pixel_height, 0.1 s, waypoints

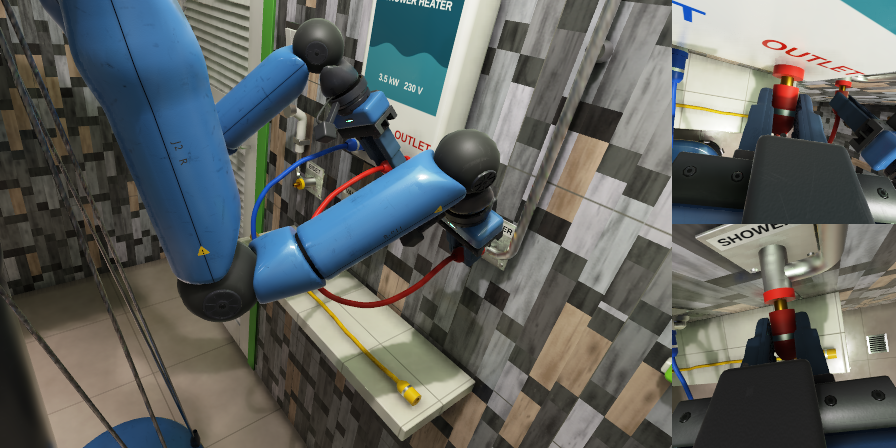R 255 340 573, 36 81 46, 60 18 -78, 23. L 129 250 690, 65 76 9, 56 -39 -73, 23. Base. Camera 627, 7 49 87, 99 -13 0

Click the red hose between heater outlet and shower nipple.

R465249288499501499477 L391161377500499499478 B501500500
